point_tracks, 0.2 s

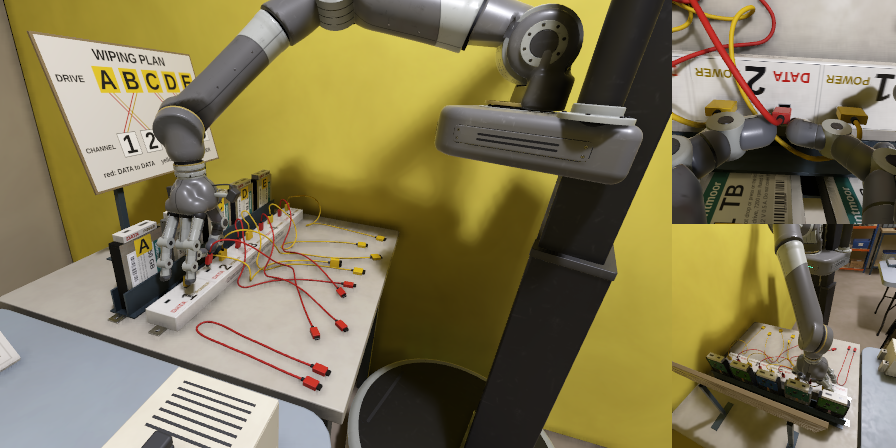R -291 65 747, 4 93 36, -28 35 -89, 6, tips 0 -18 160, 30 94 177, 0 12 161, -30 94 176. Base. Camera 454, 8 -92 -39
0: (195.4, 200.7, 0.704)
1: (209.3, 249.2, 0.759)
2: (201.9, 254.3, 0.735)
3: (0.000, -0.018, 0.160)
4: (0.030, 0.094, 0.177)
5: (0.000, 0.012, 0.161)
6: (-0.030, 0.094, 0.176)
base: (0.000, 0.000, 0.000)

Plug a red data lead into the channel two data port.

0: (195.4, 200.7, 0.704)
1: (208.4, 249.9, 0.756)
2: (202.8, 253.7, 0.738)
3: (0.000, -0.010, 0.156)
4: (0.030, 0.097, 0.176)
5: (0.000, 0.004, 0.157)
6: (-0.030, 0.097, 0.175)
